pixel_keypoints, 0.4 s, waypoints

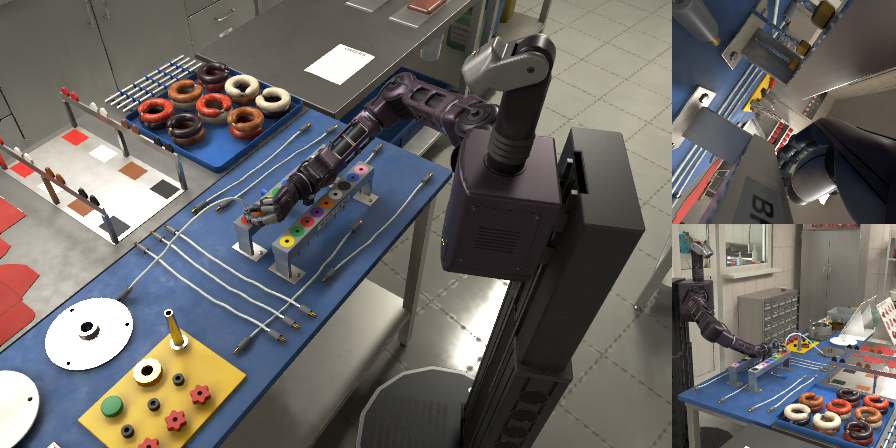R -195 -21 1335, -98 18 2, 10 66 -74, 9, tips 8 29 104, 19 49 105, 6 52 105, -9 36 47, -18 36 43. Base. Camera 1077, 0 -68 -73

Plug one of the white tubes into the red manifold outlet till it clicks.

R465471503414481501414490506t510527487i497482491m499487494r500500499l500500500 B500500500
